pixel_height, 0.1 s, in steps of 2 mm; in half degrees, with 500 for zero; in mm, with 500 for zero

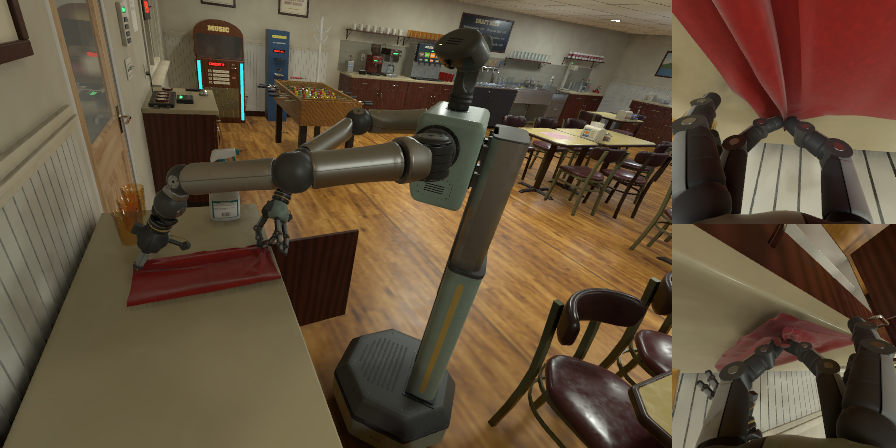R -172 628 933, -27 77 -58, 88 -4 -47, 0, tips 0 -10 146, 23 78 145, 0 6 148, -23 86 142. L -488 631 775, -48 88 1, 13 8 -99, 0, tips 0 10 143, 23 -77 145, 0 -7 145, -23 -87 142. Camera 1562, 5 49 87, 99 -11 0

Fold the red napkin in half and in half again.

R262243465501500499500t500517492i500499500m500476487r500502499 L139264464499500500500t500491496i500500500m500516492r500498499
